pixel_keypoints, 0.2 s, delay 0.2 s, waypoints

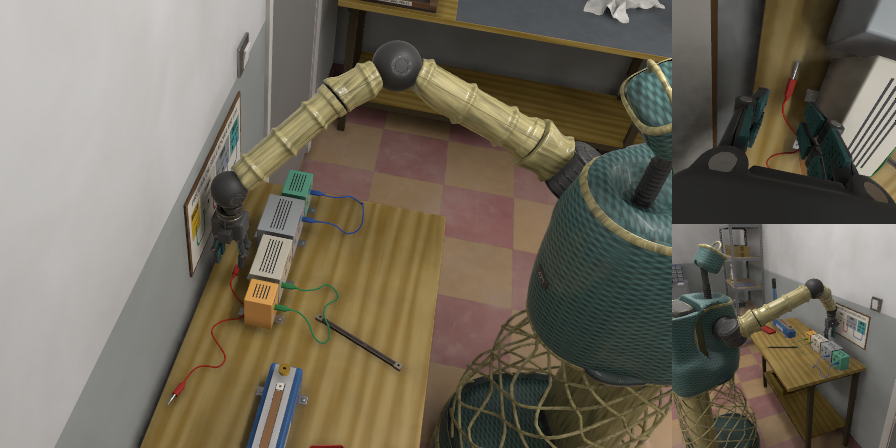R -267 78 1877, -8 68 73, 97 22 -10, 48. Camera 1518, 8 -69 -72

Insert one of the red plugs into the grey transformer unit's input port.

R394505507384548507406555508
